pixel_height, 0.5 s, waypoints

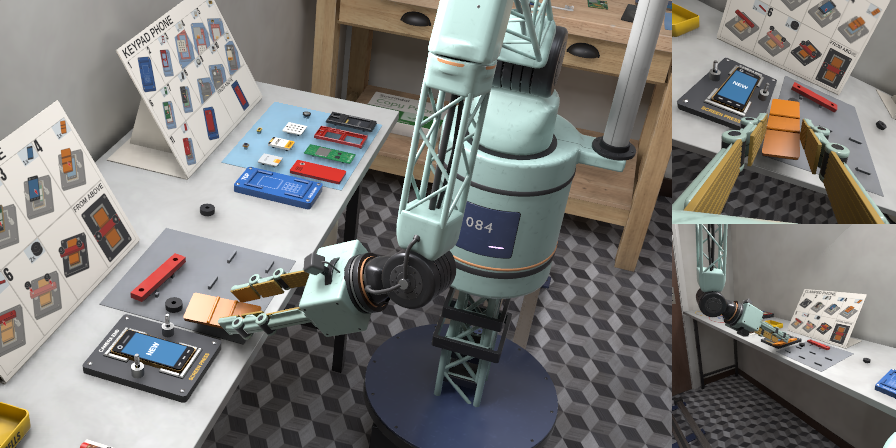R -87 984 1189, -78 53 34, 23 -27 94, 53. Camera 1051, 4 56 83, 100 -7 0

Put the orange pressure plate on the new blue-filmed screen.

R198303105480506505494
